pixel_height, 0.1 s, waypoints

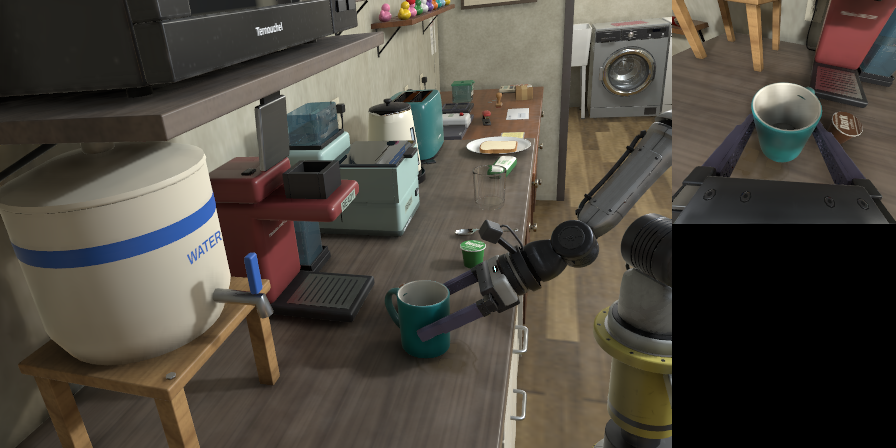R 86 471 719, -87 47 13, 15 0 99, 80. Camera 525, -4 39 92, 99 11 0

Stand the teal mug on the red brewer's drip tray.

R421317050500500500500
